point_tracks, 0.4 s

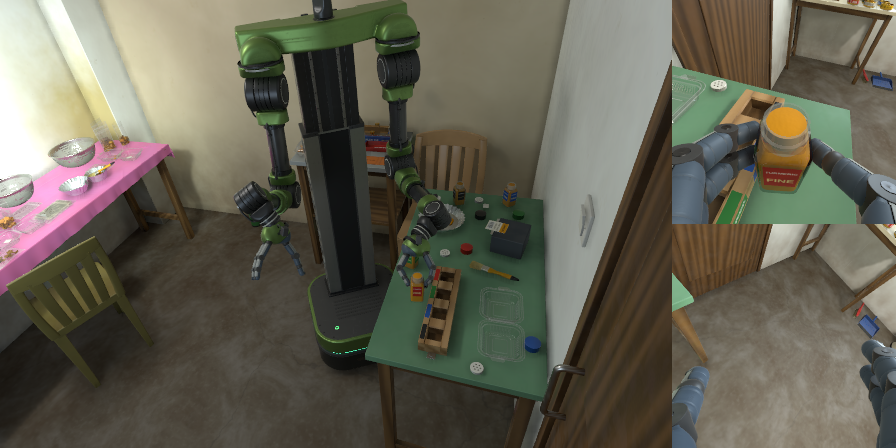R -167 143 1247, 10 99 -12, -84 2 -54, 126, tips 0 -75 146, 12 74 147, -12 74 147. L 251 179 1317, -5 93 -37, -99 1 16, 37, tips 0 26 144, 12 -27 147, -12 -27 147. Base. Camera 1091, -11 -79 -61
0: (274.8, 231.3, 1.262)
1: (300.1, 269.8, 1.287)
2: (254.7, 273.8, 1.208)
3: (0.000, -0.075, 0.146)
4: (0.012, 0.074, 0.147)
5: (-0.012, 0.074, 0.147)
10: (415.0, 244.3, 1.361)
11: (406.6, 280.8, 1.321)
12: (425.2, 281.0, 1.312)
13: (0.000, 0.026, 0.144)
14: (0.012, -0.027, 0.147)
15: (-0.012, -0.027, 0.147)
base: (0.000, 0.000, 0.000)

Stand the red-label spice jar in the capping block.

0: (274.8, 231.3, 1.262)
1: (300.1, 269.9, 1.287)
2: (254.7, 273.9, 1.208)
10: (442.1, 225.1, 1.403)
11: (432.3, 259.1, 1.368)
12: (445.8, 260.4, 1.356)
13: (0.000, 0.001, 0.135)
14: (0.012, -0.005, 0.140)
15: (-0.012, -0.005, 0.140)
